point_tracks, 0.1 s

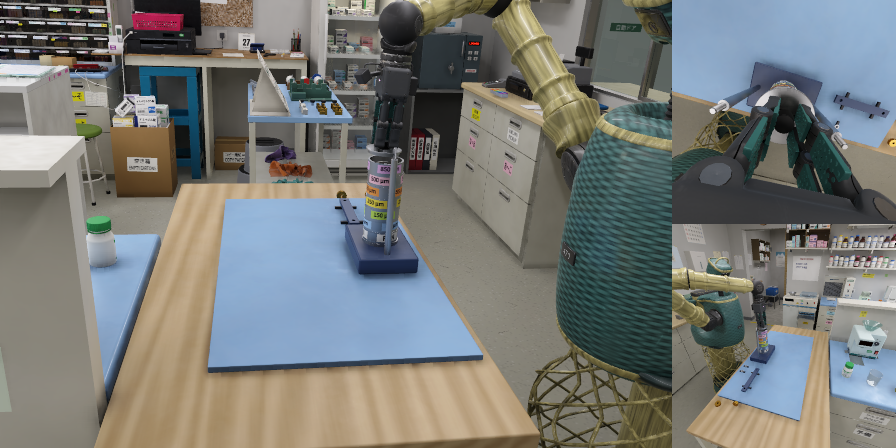R 105 -183 1257, -10 93 34, -13 -35 93, 21. Base. Camera 581, 4 -93 -37
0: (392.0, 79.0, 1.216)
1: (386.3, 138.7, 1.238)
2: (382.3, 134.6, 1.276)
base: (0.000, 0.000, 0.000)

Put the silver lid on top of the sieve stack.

0: (394.4, 83.6, 1.221)
1: (387.8, 142.4, 1.247)
2: (384.7, 139.2, 1.276)
